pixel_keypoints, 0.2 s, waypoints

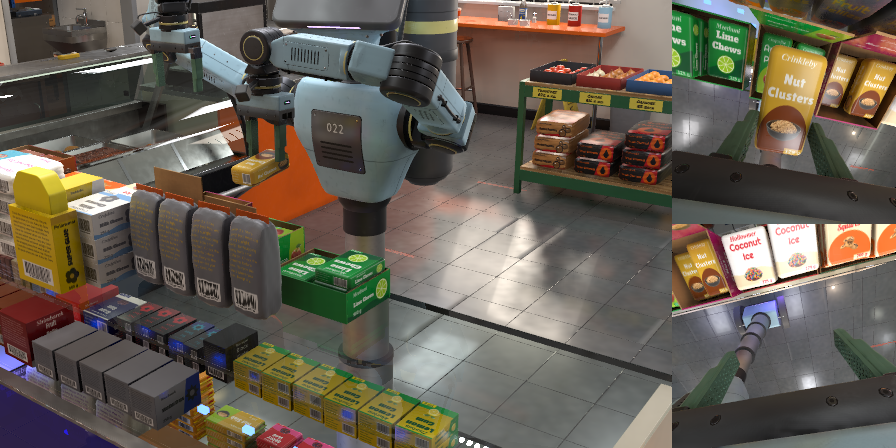R -350 -313 1893, 2 94 35, -80 -20 57, 110. L -137 -141 1682, 0 95 32, -80 -19 57, 58. Camera 702, -2 -94 -35

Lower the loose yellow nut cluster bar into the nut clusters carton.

R338208500364294500324285500 L405329534395412532419420536
